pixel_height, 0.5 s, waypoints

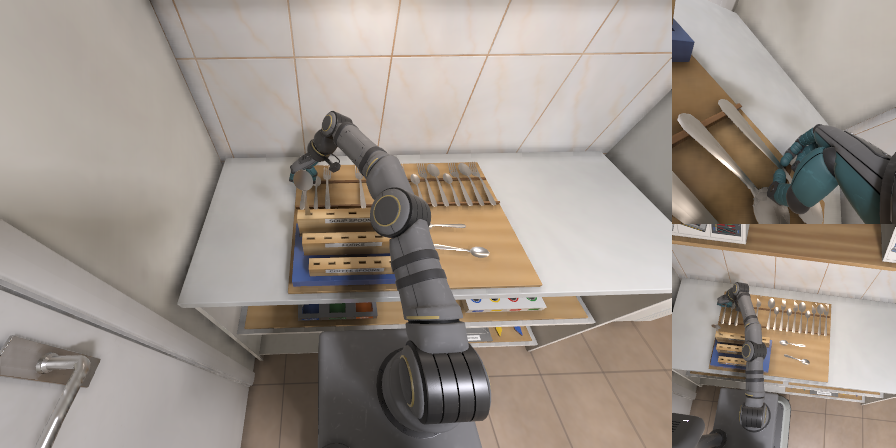R -96 577 584, 3 100 3, -100 3 -3, 1, tips 14 29 91, 15 49 92, 5 36 62. Base. Head -2 53. Camera 594, 0 80 60, 100 0 0

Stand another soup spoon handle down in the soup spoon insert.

R304185014500500500499t501502498i501495498m500500497
